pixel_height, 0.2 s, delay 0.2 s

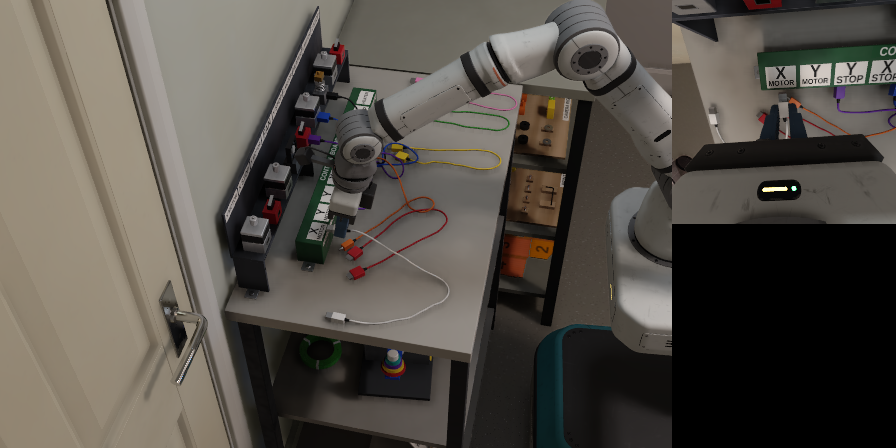R -61 1238 1138, -18 98 3, 22 1 98, 13. Base. Camera 1314, -4 73 68, 100 6 0

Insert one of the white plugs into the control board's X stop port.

R358187076501503500487
